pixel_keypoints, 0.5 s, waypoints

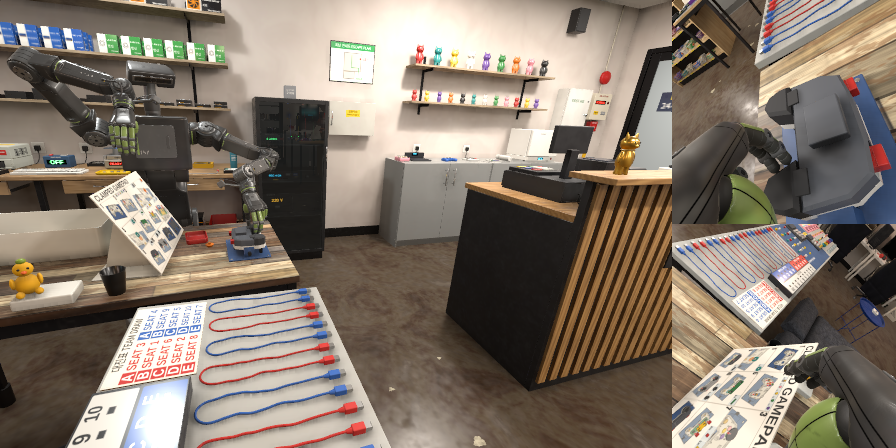R -715 -264 1106, -4 95 32, 41 31 -86, 96, tips 15 -12 123, 21 106 124, 4 106 125, -13 107 122, -28 104 102. L -336 13 1273, -4 94 33, -64 -28 72, 60, tips 15 -9 124, 24 -85 125, 6 -84 125, -10 -41 66, -21 -39 60. Base. Camera 1244, 4 -95 -32

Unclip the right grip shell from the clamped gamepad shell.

R292333500 L416461500414501494420506507t500488500i500513500m500513500r500501500l500500500
